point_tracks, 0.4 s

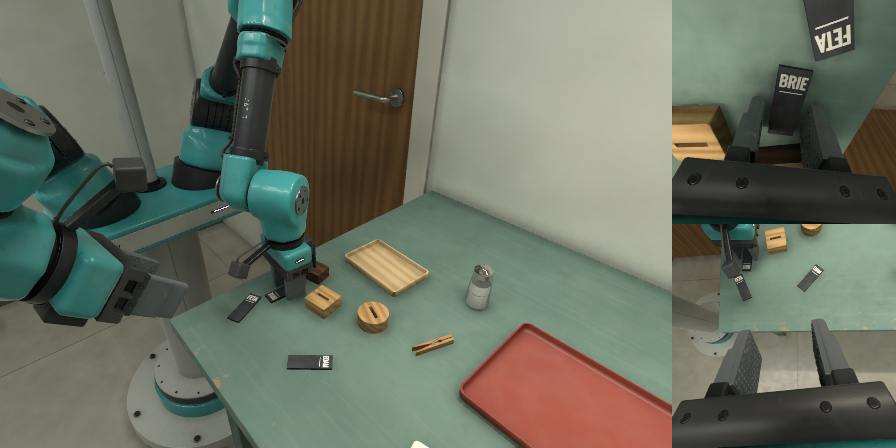R -194 66 424, 47 32 82, 75 34 -56, 50. L -89 114 754, 1 84 54, -59 -43 68, 36. Camera 1313, 0 -85 -53
0: (29.9, 257.0, 0.325)
1: (138.2, 271.7, 0.443)
2: (170.6, 299.9, 0.404)
10: (283.3, 230.6, 0.690)
11: (280.7, 275.4, 0.773)
12: (295.8, 291.2, 0.735)

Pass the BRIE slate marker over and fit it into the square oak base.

0: (29.8, 257.1, 0.325)
1: (138.2, 271.7, 0.443)
2: (170.6, 300.0, 0.404)
10: (283.5, 232.1, 0.691)
11: (281.1, 276.8, 0.774)
12: (295.6, 292.2, 0.737)
